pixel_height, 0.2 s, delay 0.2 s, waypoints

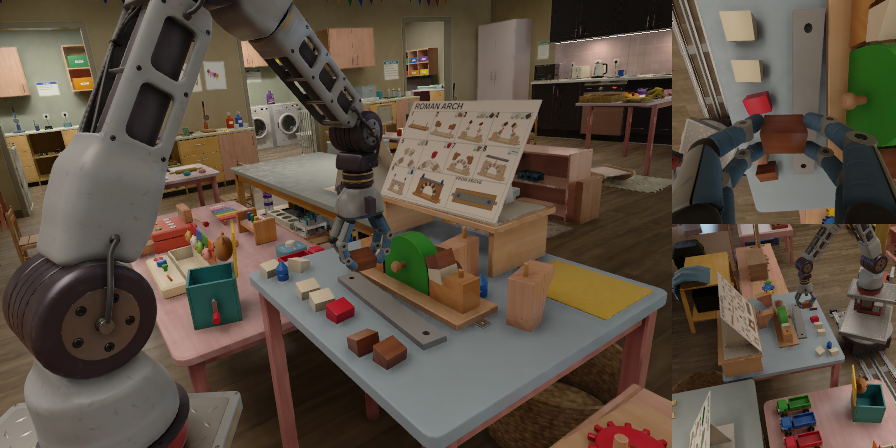R 23 345 821, -2 100 1, 90 2 44, 42, tips 18 -29 146, 18 29 146, -18 29 146, -18 -29 146. Base. Camera 472, -3 31 95, 100 9 0

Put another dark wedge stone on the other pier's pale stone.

R366236152506498502486t500513496i500480494m500481494r500520494 B500500500
